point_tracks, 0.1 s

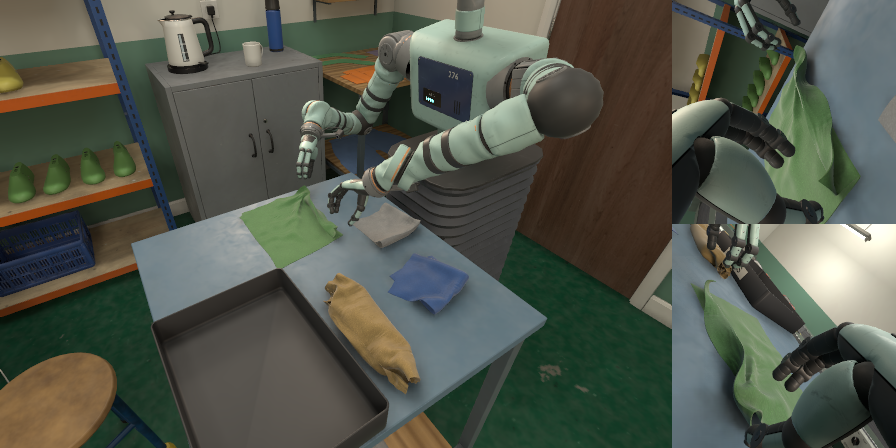R -83 -139 1057, -10 98 18, -22 16 -96, 40, tips 12 13 104, 18 65 105, 3 66 105. L 17 -21 871, -34 82 45, 67 55 -50, 40, tips 12 -13 104, 18 -65 105, 3 -66 105. Base. Camera 576, -1 -80 -60
0: (309.3, 130.2, 1.035)
1: (308.6, 173.4, 1.086)
2: (302.4, 174.1, 1.028)
3: (0.012, 0.013, 0.104)
4: (0.018, 0.065, 0.105)
5: (0.003, 0.066, 0.105)
10: (361.7, 168.1, 0.816)
11: (351.2, 221.1, 0.856)
12: (333.7, 207.1, 0.886)
13: (0.012, -0.013, 0.104)
14: (0.018, -0.065, 0.105)
15: (0.003, -0.066, 0.105)
base: (0.000, 0.000, 0.000)

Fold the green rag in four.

0: (308.0, 128.5, 1.034)
1: (307.4, 172.0, 1.084)
2: (301.5, 172.4, 1.025)
3: (0.013, 0.013, 0.104)
4: (0.018, 0.066, 0.105)
10: (360.9, 168.1, 0.804)
11: (351.2, 220.1, 0.855)
12: (332.2, 205.8, 0.878)
13: (0.013, -0.013, 0.104)
14: (0.018, -0.066, 0.105)
